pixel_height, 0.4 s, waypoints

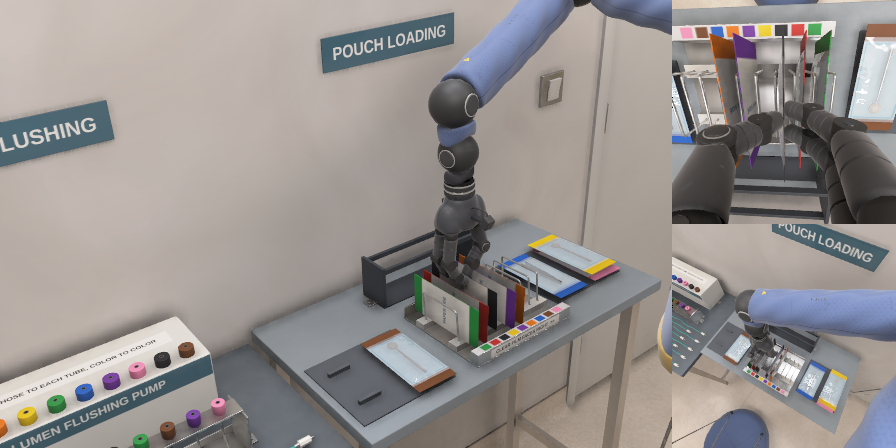R 213 724 1227, 5 100 3, -86 6 -50, 0, tips 0 -11 176, 15 8 178, -15 10 178. Base. Camera 859, -3 44 90, 100 6 0

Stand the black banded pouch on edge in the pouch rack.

R462275124t500505498i500496499m500497499 B500500500
